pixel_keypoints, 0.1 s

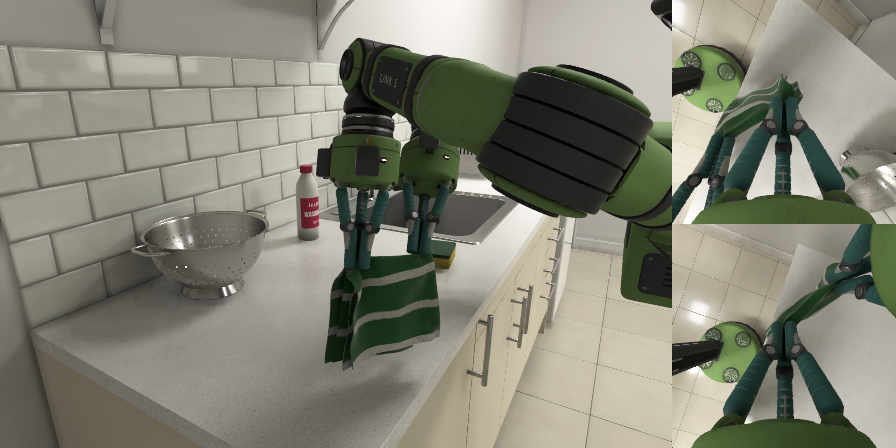R 109 31 587, -18 92 -35, -91 -30 -30, 4. L 26 43 542, -8 100 4, -90 -5 -44, 6. Camera 383, -2 -95 -30

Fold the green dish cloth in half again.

R591415500587536498575530501 L528404500513550502527551498
